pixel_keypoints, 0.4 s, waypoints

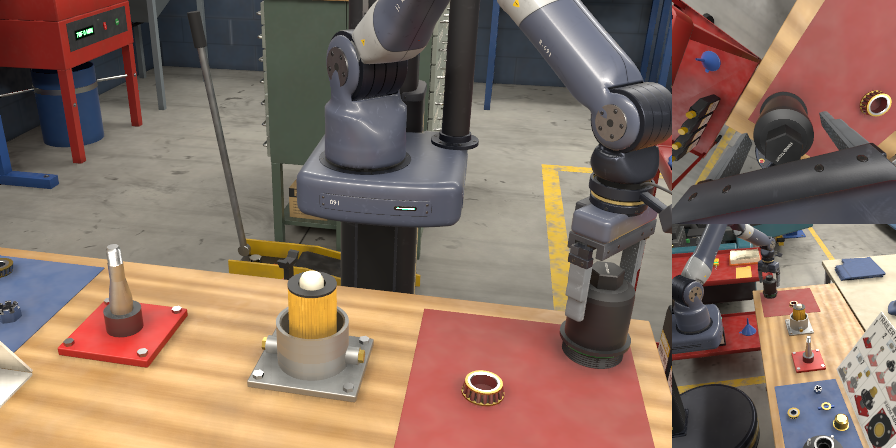R 326 86 878, 0 90 43, -78 27 -57, 100. Base. Camera 540, 0 -90 -43

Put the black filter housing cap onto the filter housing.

R778477504788587503733634504 B500500500
